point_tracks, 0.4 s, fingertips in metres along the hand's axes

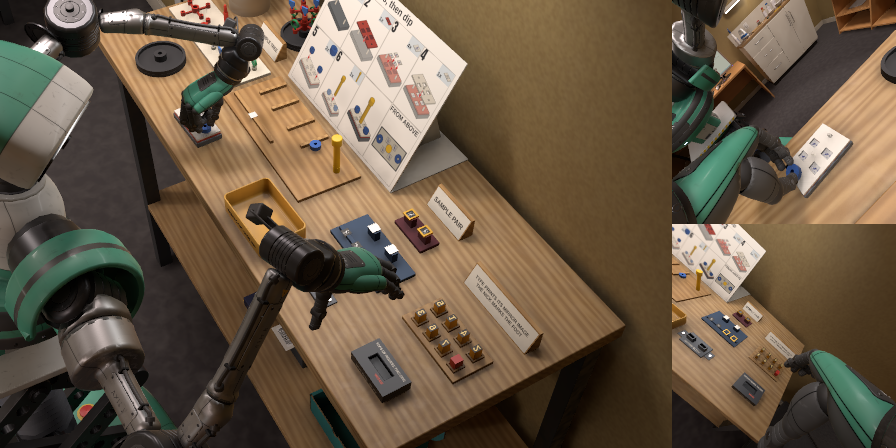R 18 111 1280, -1 66 75, 79 -45 41, 96, tips 15 -12 123, 21 106 124, 4 106 125, -13 107 122, -28 104 102. L -270 -207 1845, -2 66 75, 96 -21 20, 11, tips 19 -34 124, 24 -60 125, 6 -60 125, -10 -40 66, -22 -39 59. Base. Camera 1292, 1 -67 -75
0: (349.7, 246.7, 1.191)
1: (315.0, 321.0, 1.256)
2: (379.2, 281.6, 1.304)
3 thumb: (0.015, -0.012, 0.123)
4 index: (0.021, 0.106, 0.124)
5 middle: (0.004, 0.106, 0.125)
6 ring: (-0.013, 0.107, 0.122)
7 little: (-0.028, 0.104, 0.102)
10: (197.6, 76.6, 1.755)
11: (210.8, 120.9, 1.848)
12: (196.0, 123.7, 1.842)
13 thumb: (0.019, -0.034, 0.124)
14 index: (0.024, -0.060, 0.125)
15 middle: (0.006, -0.060, 0.125)
16 ring: (-0.010, -0.040, 0.066)
17 little: (-0.022, -0.039, 0.059)
base: (0.000, 0.000, 0.000)

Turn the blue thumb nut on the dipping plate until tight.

0: (350.7, 246.1, 1.192)
1: (315.9, 320.5, 1.258)
2: (379.9, 281.2, 1.306)
10: (199.5, 80.5, 1.763)
11: (210.2, 125.5, 1.854)
12: (198.3, 127.0, 1.850)
13 thumb: (0.016, -0.039, 0.123)
14 index: (0.023, -0.057, 0.124)
15 middle: (0.006, -0.057, 0.124)
16 ring: (-0.010, -0.040, 0.063)
17 little: (-0.021, -0.039, 0.057)
base: (0.000, 0.000, -0.001)
